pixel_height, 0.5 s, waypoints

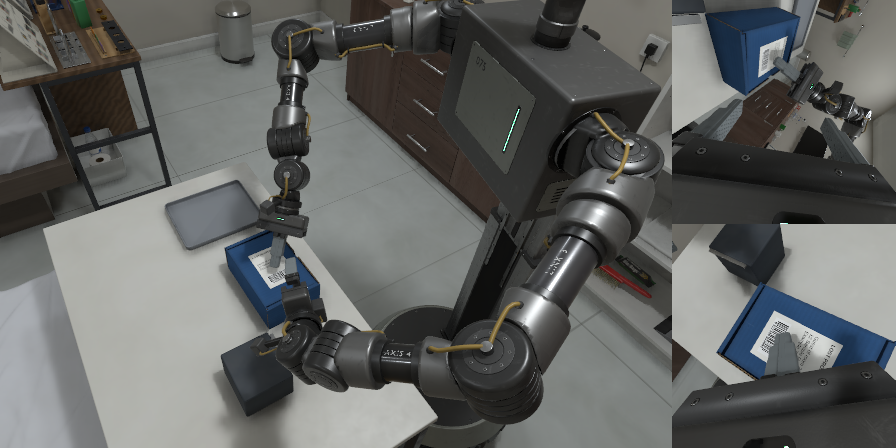R -102 909 734, -17 77 -62, -96 0 27, 0. L -39 804 582, -11 40 91, -24 -90 36, 110. Base. Camera 1014, 3 72 69, 100 -5 0

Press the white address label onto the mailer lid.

R279271092500500500500 L297288211500500500500 B500500500
